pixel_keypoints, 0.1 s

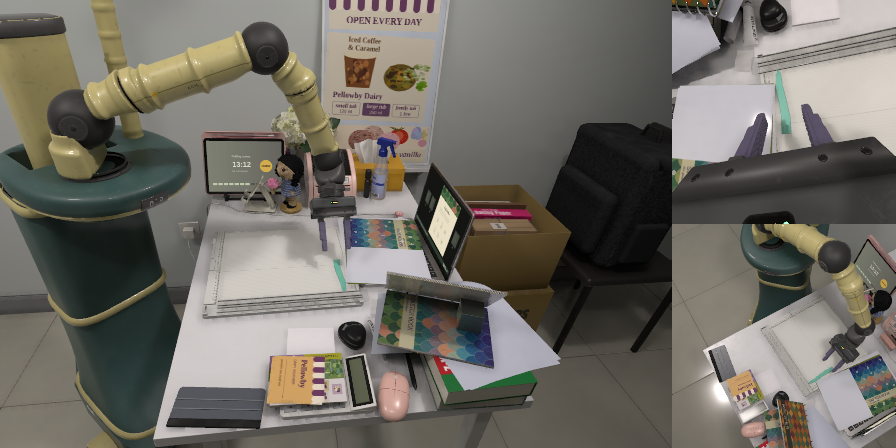R 1 54 1014, 9 99 -7, -98 7 -20, 48. Camera 670, 5 -84 -55

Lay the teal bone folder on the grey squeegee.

R495461500507531497491532503
